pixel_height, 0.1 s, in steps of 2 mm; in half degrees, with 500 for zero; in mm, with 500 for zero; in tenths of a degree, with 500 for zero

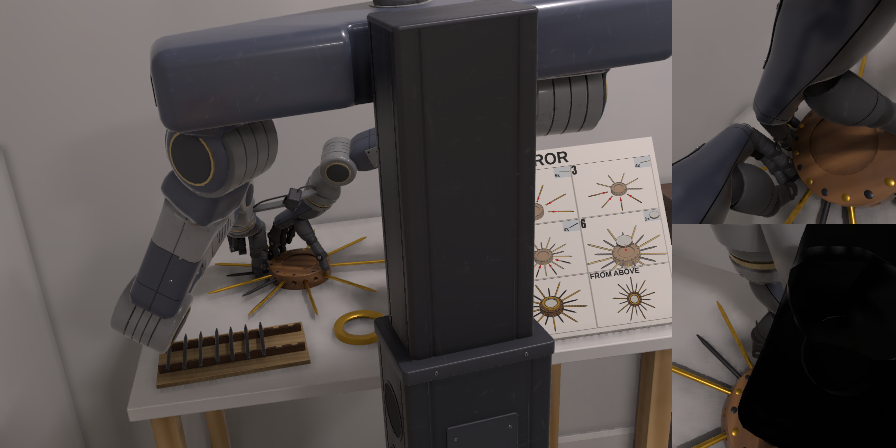R -134 647 1314, 0 100 -4, -81 3 58, 96, tips 16 -20 119, 21 109 123, 4 108 125, -12 105 122, -28 101 104. L -209 657 1309, -1 100 0, 1 0 -100, 1, tips 15 -38 124, 24 -55 126, 7 -54 126, -10 -42 56, -22 -41 51. Base. Camera 1479, -4 40 91, 100 9 0

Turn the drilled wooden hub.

R297261414501499500500t495506501i501494502m501498500r500500500l500500500 L260268411500500500499t501488496i498507497m499507497r500501500l500500500 B500500500
